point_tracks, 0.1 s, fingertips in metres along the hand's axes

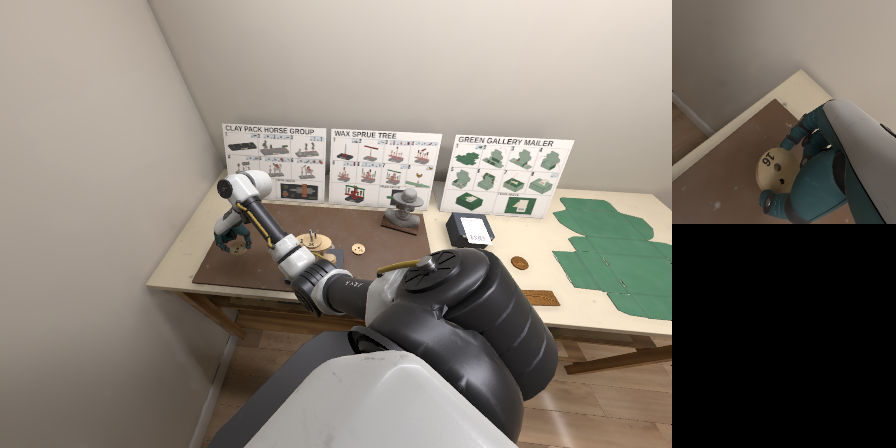R -305 71 692, 4 75 66, -98 17 -14, 29, tips 15 16 124, 15 75 125, 6 44 65, -9 41 58, -21 40 52. Base. Head -45 50. Camera 694, 0 -64 -77
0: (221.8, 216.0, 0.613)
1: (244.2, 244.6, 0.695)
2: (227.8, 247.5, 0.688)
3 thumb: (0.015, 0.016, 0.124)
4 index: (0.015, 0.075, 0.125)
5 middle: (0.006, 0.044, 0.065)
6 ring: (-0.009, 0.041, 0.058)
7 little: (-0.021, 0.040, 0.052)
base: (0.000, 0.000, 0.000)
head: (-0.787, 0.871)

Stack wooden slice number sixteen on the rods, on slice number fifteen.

0: (233.8, 208.4, 0.585)
1: (253.0, 240.2, 0.665)
2: (241.2, 241.8, 0.661)
3 thumb: (0.016, 0.028, 0.123)
4 index: (0.016, 0.064, 0.123)
5 middle: (0.006, 0.045, 0.063)
6 ring: (-0.010, 0.042, 0.057)
base: (0.000, 0.000, 0.001)
head: (-0.786, 0.872)
